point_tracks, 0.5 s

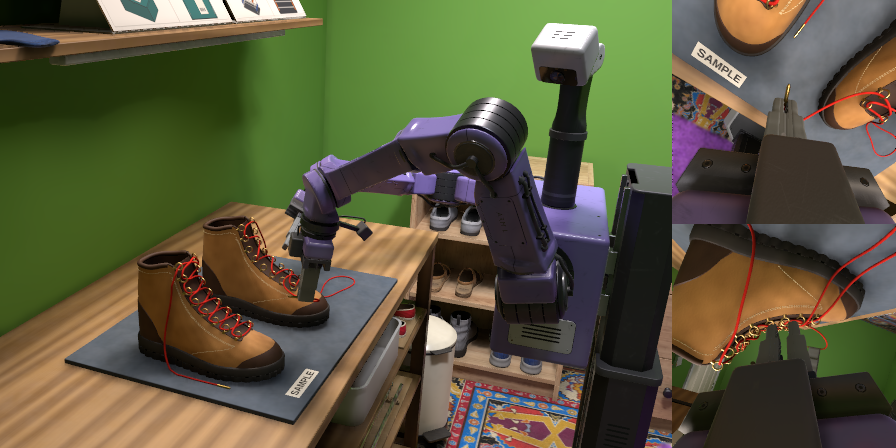R -96 47 1454, -38 77 -50, 86 50 10, 12. L -55 128 1236, -19 91 37, -14 -40 91, 3. Base. Camera 671, 4 -94 -34
0: (313.1, 202.7, 1.515)
1: (284.5, 241.0, 1.453)
2: (297.4, 248.3, 1.456)
10: (316.6, 233.6, 1.192)
11: (304.5, 289.4, 1.247)
12: (305.8, 295.5, 1.226)
base: (0.000, 0.000, 0.000)

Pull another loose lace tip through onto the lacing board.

0: (313.1, 202.7, 1.515)
1: (284.5, 241.0, 1.453)
2: (297.3, 248.3, 1.456)
10: (315.6, 221.3, 1.210)
11: (302.7, 276.0, 1.267)
12: (295.0, 278.0, 1.252)
